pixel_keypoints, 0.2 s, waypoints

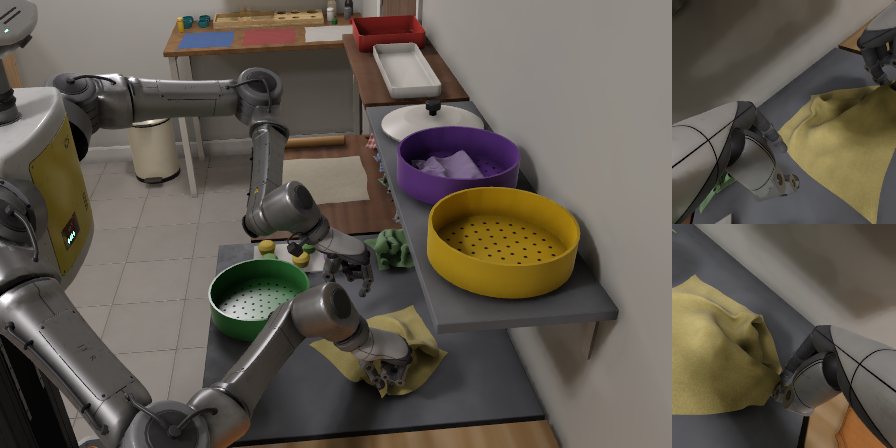R 90 289 1184, 3 84 54, 99 -11 13, 0, tips 17 42 132, 18 59 134, 7 48 67, -11 46 60. L 28 138 1326, 3 84 54, -100 7 -5, 21, tips 14 -25 134, 16 -77 136, 7 -47 80, -11 -43 71. Base. Camera 919, -3 -84 -54

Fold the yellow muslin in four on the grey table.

R549661500542736500555733501t500508497i501492497m500499501r500500500 L509532499503606499519603500t500500500i500500500m500500500r500500500 B500500500
